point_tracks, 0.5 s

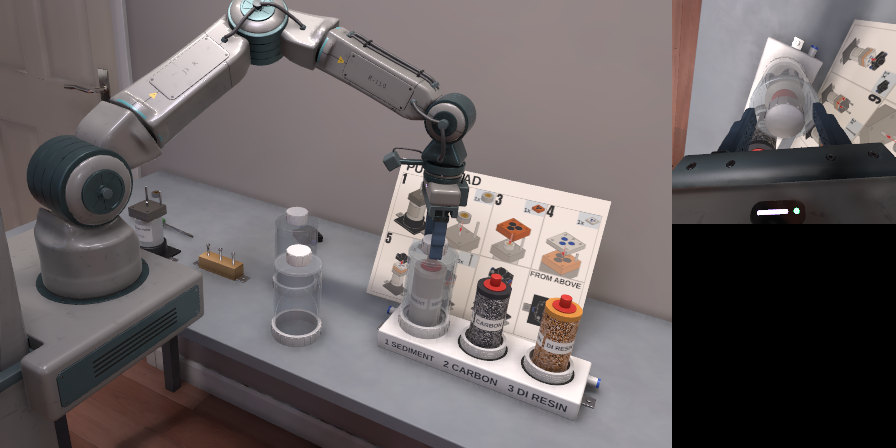R 171 32 1058, -5 90 44, 2 -44 90, 66. Base. Camera 1497, 6 -90 -44
0: (441.1, 177.5, 1.006)
1: (435.4, 252.8, 1.019)
2: (429.4, 230.2, 1.096)
base: (0.000, 0.000, 0.000)

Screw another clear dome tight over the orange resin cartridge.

0: (430.3, 153.5, 0.966)
1: (428.9, 232.3, 0.980)
2: (415.2, 210.2, 1.056)
